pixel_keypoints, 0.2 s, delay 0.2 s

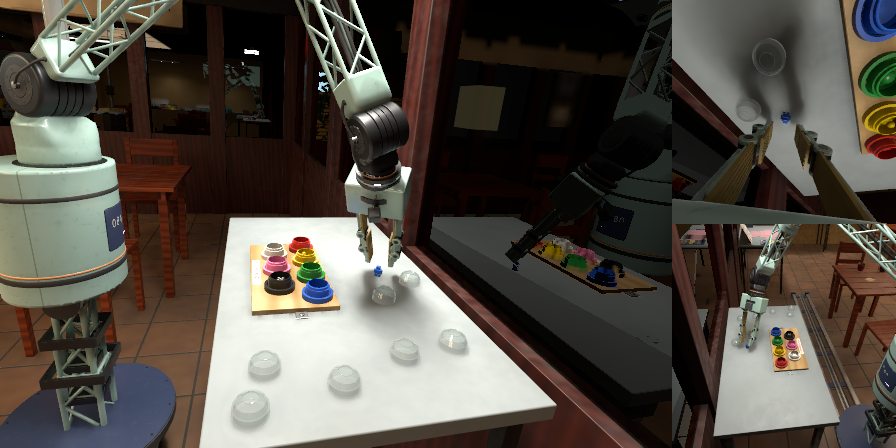R 108 72 896, 10 70 71, -94 -17 30, 44. Base. Camera 385, 7 -95 -31

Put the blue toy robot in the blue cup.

R541497505555553504529545505 B500500500
